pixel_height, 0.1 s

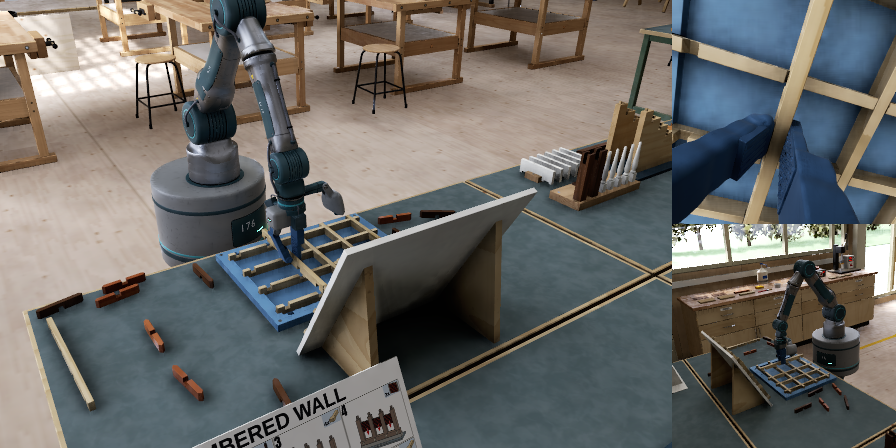R -105 777 1276, 2 100 1, 84 -2 53, 11. Base. Camera 825, 0 47 88, 100 0 0

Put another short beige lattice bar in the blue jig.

R294258042500500500489 B500500500
